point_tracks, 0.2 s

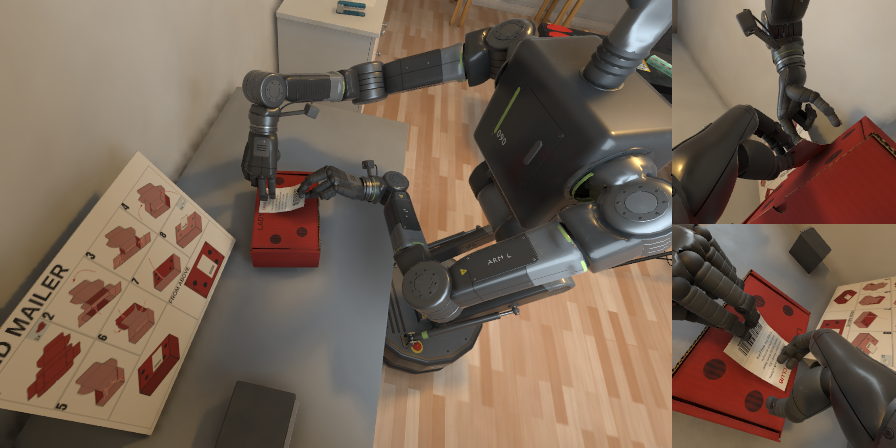R -159 -98 818, -10 46 88, -6 88 -46, 46, tips 15 16 125, 24 77 125, 6 78 125, -10 40 66, -21 39 60. L -76 -72 802, -90 42 14, 37 53 76, 0, tips 15 -42 124, 24 -54 125, 6 -54 125, -10 -42 58, -22 -41 53. Base. Camera 1503, 10 -55 -83
0: (265.8, 151.6, 0.712)
1: (272.1, 172.2, 0.833)
2: (267.9, 194.6, 0.803)
3: (0.015, 0.016, 0.125)
4: (0.024, 0.077, 0.125)
5: (0.006, 0.078, 0.125)
6: (-0.010, 0.040, 0.066)
7: (-0.021, 0.039, 0.060)
10: (348.4, 170.7, 0.785)
11: (305.2, 195.3, 0.810)
12: (301.5, 190.3, 0.795)
13: (0.015, -0.042, 0.124)
14: (0.024, -0.054, 0.125)
15: (0.006, -0.054, 0.125)
16: (-0.010, -0.042, 0.058)
17: (-0.022, -0.041, 0.053)
base: (0.000, 0.000, 0.000)

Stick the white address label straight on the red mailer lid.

0: (266.4, 157.2, 0.723)
1: (272.4, 176.9, 0.844)
2: (268.3, 199.0, 0.814)
4: (0.024, 0.077, 0.126)
6: (-0.011, 0.040, 0.066)
7: (-0.021, 0.039, 0.059)
10: (349.4, 172.3, 0.792)
11: (306.5, 196.7, 0.817)
12: (302.9, 191.7, 0.801)
13: (0.016, -0.046, 0.123)
14: (0.023, -0.051, 0.125)
15: (0.006, -0.051, 0.123)
16: (-0.010, -0.041, 0.058)
17: (-0.021, -0.041, 0.053)
